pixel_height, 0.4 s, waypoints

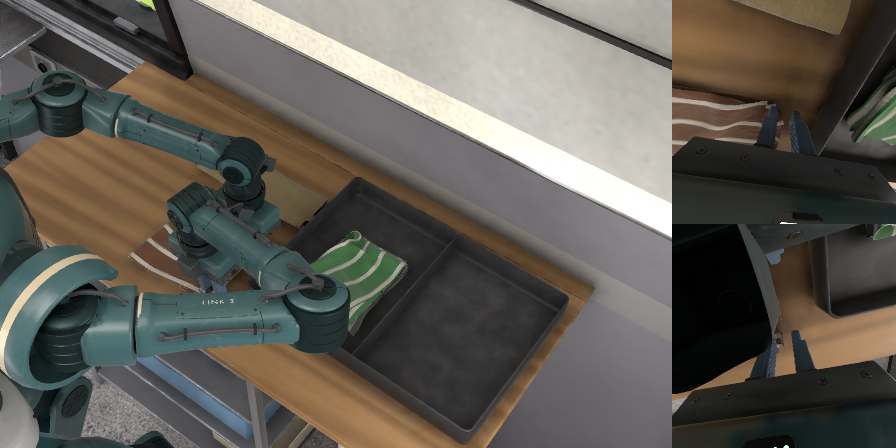R -204 1262 891, 5 100 1, 79 -3 -61, 22. L -147 1262 970, 0 100 -7, 80 -4 -60, 18. Base. Camera 1290, 0 78 63, 100 0 0

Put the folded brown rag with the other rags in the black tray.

R210272066500500500500 L245231071500500500499 B500500500
